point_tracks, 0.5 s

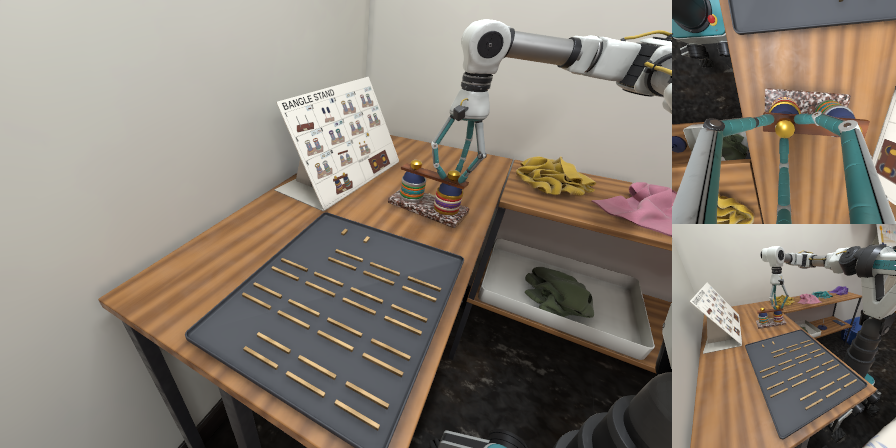R 294 -123 832, -1 83 56, -42 -52 74, 36, tips 0 -24 199, 21 13 200, -21 12 199. Camera 485, 1 -83 -56
0: (464.7, 126.0, 0.764)
1: (461.3, 178.4, 0.811)
2: (445.9, 169.3, 0.852)
3: (0.000, -0.024, 0.199)
4: (0.021, 0.013, 0.200)
5: (-0.021, 0.012, 0.199)

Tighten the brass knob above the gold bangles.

0: (464.6, 126.1, 0.765)
1: (459.9, 174.8, 0.828)
2: (446.9, 172.6, 0.837)
3: (0.000, -0.018, 0.199)
4: (0.014, 0.008, 0.199)
5: (-0.015, 0.008, 0.199)
